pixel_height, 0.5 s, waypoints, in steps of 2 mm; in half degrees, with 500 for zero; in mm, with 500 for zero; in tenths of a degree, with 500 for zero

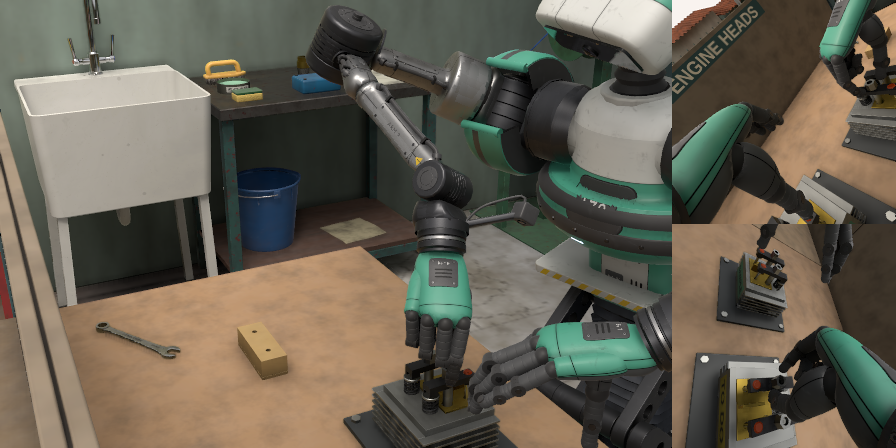R 129 528 824, -1 100 0, -10 0 -100, 13, tips 15 27 124, 16 67 125, 6 43 74, -10 40 66, -21 40 59. L 188 475 653, -35 94 5, 91 35 -22, 96, tips 15 12 123, 21 -106 124, 4 -106 125, -13 -107 122, -28 -104 102. Base. Camera 1441, -1 38 92, 100 2 0

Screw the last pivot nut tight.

R450366457500418499500t500500500i499500500m500500500r500500500l500500500 L534414483 B500500500
